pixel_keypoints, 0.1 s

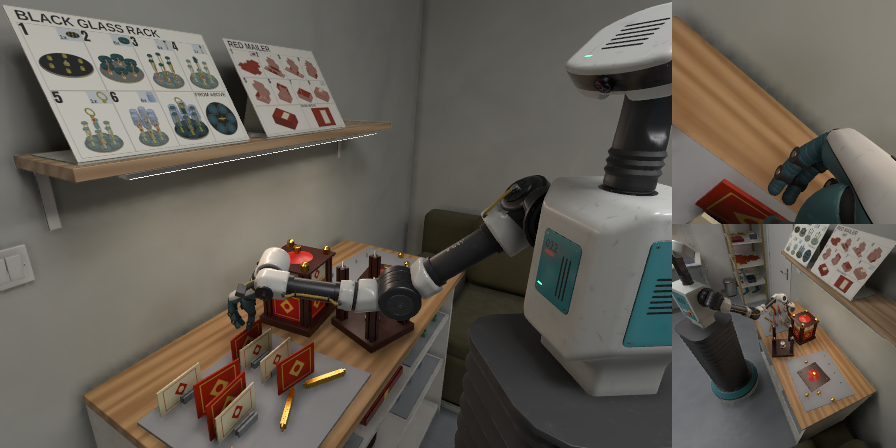R -252 273 1034, 0 94 33, -87 -16 46, 16, tips 15 31 125, 24 62 125, 6 62 125, -10 40 66, -22 39 59. Base. Camera 724, 0 -94 -33

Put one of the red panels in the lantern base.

R404591502412652504405647500t500500500i500500500m500500500r500500500l500500500 B500500500
